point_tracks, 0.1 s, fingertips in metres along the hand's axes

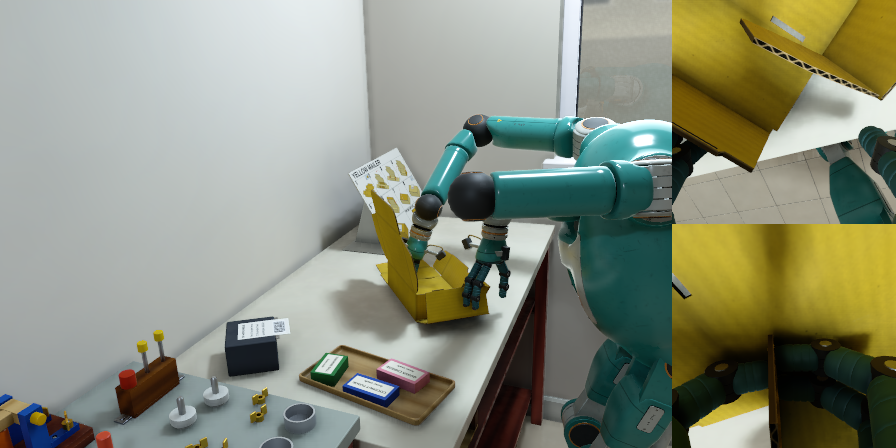R 192 173 1686, -25 93 27, -16 24 -96, 0, tips 0 -14 127, 12 2 126, -12 1 128. L 363 174 1434, -5 97 23, 77 -11 63, 107, tips 0 62 146, 12 -64 146, -12 -60 147. Base. Camera 693, -7 -95 -30
0: (415.5, 245.2, 1.653)
1: (403.5, 283.2, 1.696)
2: (403.2, 285.6, 1.677)
3 thumb: (0.000, -0.014, 0.127)
4 index: (0.012, 0.002, 0.126)
5 middle: (-0.012, 0.001, 0.128)
10: (491.8, 247.4, 1.407)
11: (502.2, 290.8, 1.474)
12: (470.0, 300.9, 1.394)
13 thumb: (0.000, 0.062, 0.146)
14 index: (0.012, -0.064, 0.146)
15 middle: (-0.012, -0.060, 0.147)
base: (0.000, 0.000, 0.000)

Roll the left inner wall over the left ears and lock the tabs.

0: (416.7, 251.7, 1.662)
1: (405.2, 289.5, 1.704)
2: (404.8, 292.0, 1.685)
3 thumb: (0.000, -0.002, 0.121)
4 index: (0.012, -0.008, 0.123)
5 middle: (-0.012, -0.008, 0.123)
10: (488.8, 239.7, 1.438)
11: (495.0, 285.8, 1.499)
12: (467.1, 290.6, 1.411)
14 index: (0.012, -0.060, 0.147)
